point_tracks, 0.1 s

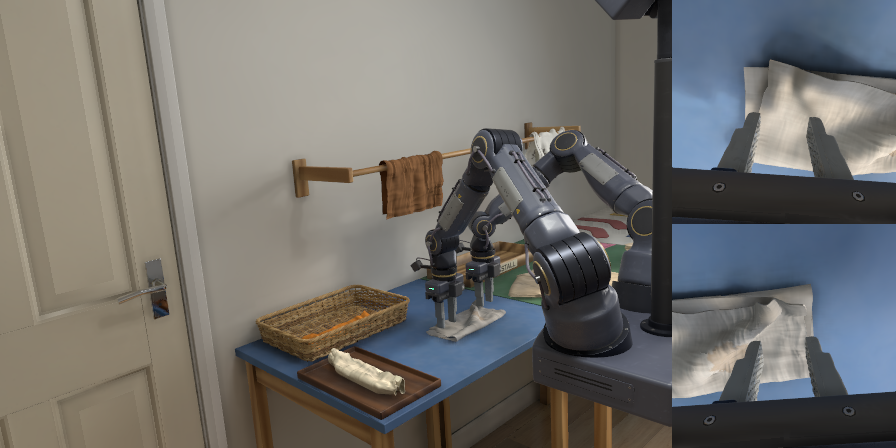R 432 220 1680, 9 97 20, 73 -21 65, 36. L 300 261 1564, 9 97 20, 73 -21 65, 40. Base. Camera 631, -9 -98 -20
0: (481.9, 258.8, 1.656)
1: (478.1, 301.4, 1.662)
2: (489.0, 295.8, 1.698)
10: (443.3, 276.9, 1.540)
11: (452.3, 315.9, 1.584)
12: (439.0, 322.8, 1.545)
base: (0.000, 0.000, 0.000)

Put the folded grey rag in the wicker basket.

0: (482.1, 260.0, 1.651)
1: (477.7, 302.8, 1.656)
2: (489.2, 296.7, 1.695)
10: (445.5, 278.2, 1.537)
11: (454.3, 317.2, 1.581)
12: (441.2, 324.2, 1.541)
